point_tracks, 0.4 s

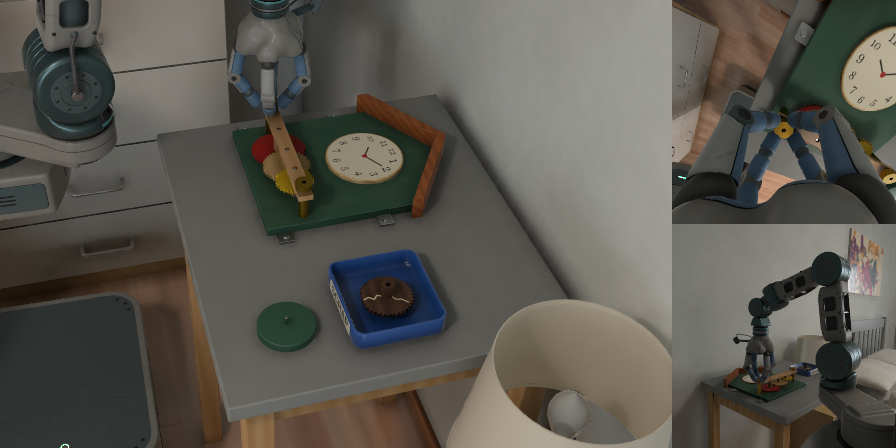R -106 -202 1505, -4 74 67, 0 67 -74, 20, tips 0 -20 157, 19 0 158, 0 20 158, -20 0 157. Base. Camera 937, 4 -74 -67
0: (268.7, 31.6, 1.424)
1: (269.7, 90.0, 1.520)
2: (268.3, 104.4, 1.490)
3: (0.000, -0.020, 0.157)
4: (0.019, 0.000, 0.158)
5: (0.000, 0.020, 0.158)
6: (-0.020, 0.000, 0.157)
base: (0.000, 0.000, 0.000)

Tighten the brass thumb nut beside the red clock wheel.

0: (268.4, 31.0, 1.424)
1: (274.1, 92.7, 1.513)
2: (264.0, 100.7, 1.495)
3: (0.000, -0.021, 0.157)
4: (0.021, 0.000, 0.158)
5: (0.000, 0.021, 0.158)
6: (-0.021, 0.000, 0.157)
